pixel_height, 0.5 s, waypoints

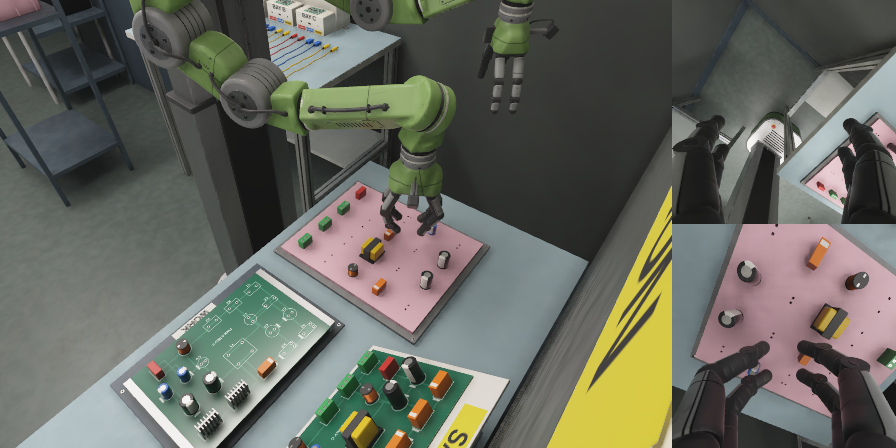R 122 618 612, -1 100 0, -99 -1 16, 30, tips 19 -23 146, 18 23 147, -18 22 147, -18 -22 147. L 329 490 881, 0 100 0, -5 0 -100, 126, tips 18 74 147, 18 -74 147, -18 -74 147, -18 74 147. Base. Camera 682, -2 71 70, 100 3 0

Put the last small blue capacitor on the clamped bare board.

R434206056500500499499t500500500i500500500m500500500r500501500 L496088191500500500500 B500500500
